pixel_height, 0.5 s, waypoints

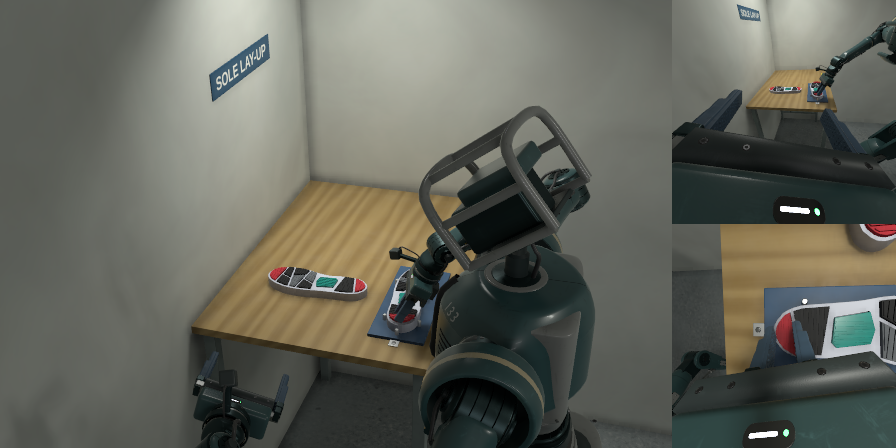R 115 1123 1573, -45 89 4, 11 1 99, 24. L -172 839 1024, 13 7 99, 94 31 -14, 110. Base. Camera 1179, -2 49 87, 100 4 0

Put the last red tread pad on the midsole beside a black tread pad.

R399312056501500500515 L248371341 B500500500
